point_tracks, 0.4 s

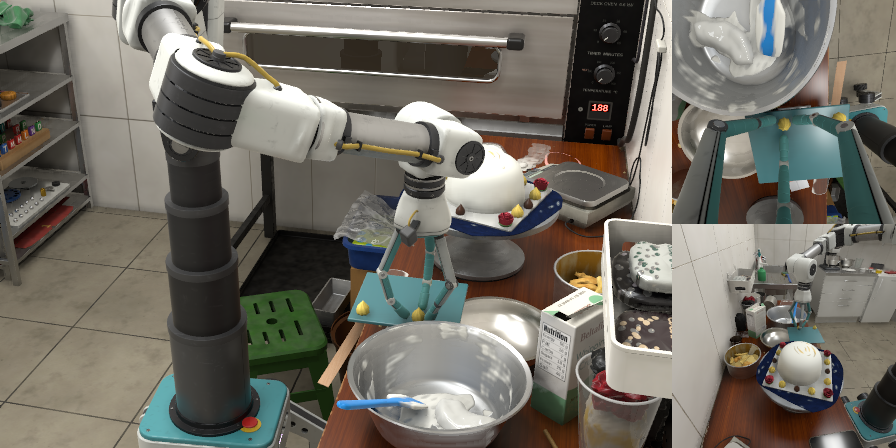R 128 133 1359, 1 89 46, -65 -34 68, 29, tips 0 -21 199, 18 11 200, -18 10 200. Base. Camera 1628, -1 -89 -46
0: (420.9, 240.4, 1.304)
1: (429.4, 315.4, 1.342)
2: (406.9, 302.5, 1.375)
3: (0.000, -0.021, 0.199)
4: (0.018, 0.011, 0.200)
5: (-0.018, 0.010, 0.200)
base: (0.000, 0.000, 0.000)

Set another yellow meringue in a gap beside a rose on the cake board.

0: (420.4, 242.7, 1.306)
1: (428.6, 317.3, 1.344)
2: (406.9, 304.8, 1.376)
3: (0.000, -0.018, 0.199)
4: (0.015, 0.009, 0.200)
5: (-0.016, 0.009, 0.200)
